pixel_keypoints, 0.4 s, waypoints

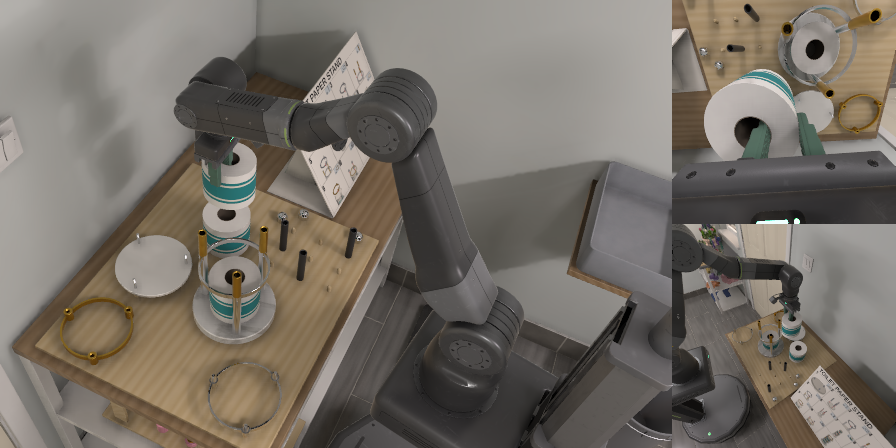R -227 -99 1334, -12 63 77, -39 68 -62, 30. Base. Camera 2066, 11 -63 -76

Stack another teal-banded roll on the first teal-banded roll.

R388413416394468421382493422 B500500500
